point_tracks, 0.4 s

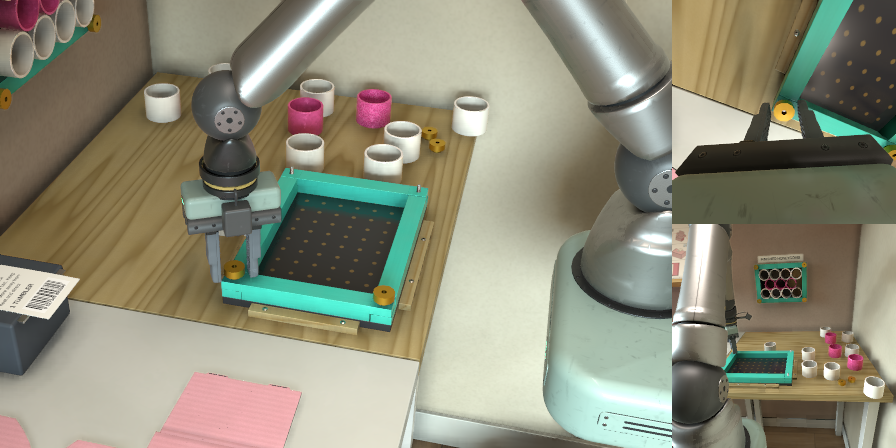R -126 54 1172, -2 83 56, 96 -14 24, 35. Camera 747, 3 -83 -55
0: (229.4, 184.0, 1.105)
1: (211.2, 270.1, 1.166)
2: (254.9, 263.5, 1.179)

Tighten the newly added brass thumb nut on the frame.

0: (229.7, 183.3, 1.106)
1: (222.6, 278.7, 1.151)
2: (243.1, 254.9, 1.194)
